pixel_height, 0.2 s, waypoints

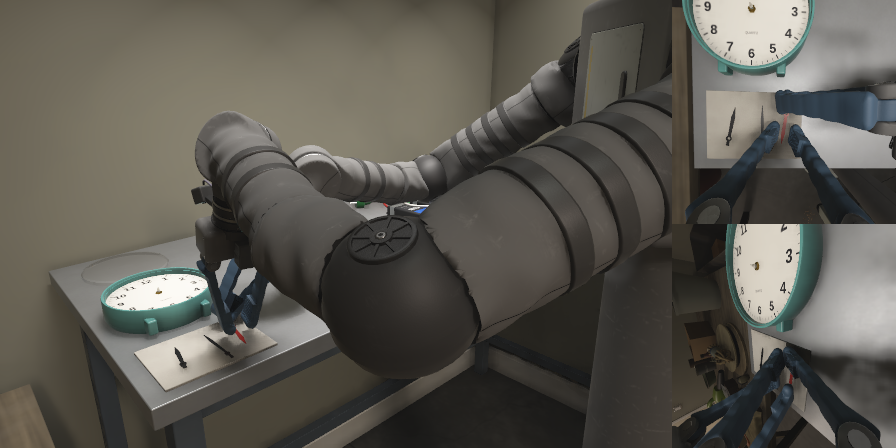R -179 334 672, -54 71 -46, 42 70 58, 0. L -150 327 631, -14 97 22, 85 0 52, 15. Camera 361, -1 29 96, 100 4 0

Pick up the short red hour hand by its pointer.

R224313021500500500501 L238324024500500500500
